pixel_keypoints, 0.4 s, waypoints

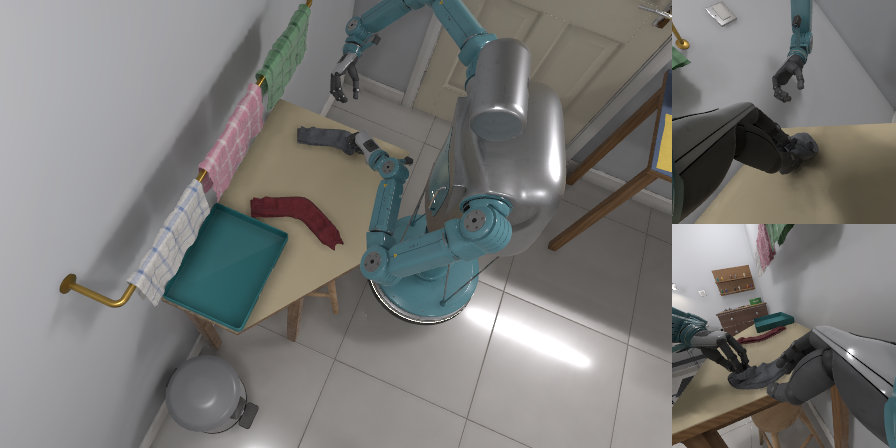R 44 -411 1643, 26 94 22, -85 33 -40, 26, tips 15 26 124, 21 67 125, 4 67 125. L 65 -249 1623, -34 -1 94, 45 87 17, 2, tips 16 -35 125, 22 -51 126, 5 -51 126. Base. Camera 2213, 10 -40 -91

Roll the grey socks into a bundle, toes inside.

R503253500519306501505313499t500500500i500501500m500500500 L534373491524392492522387494t501485496i499509497m500505497
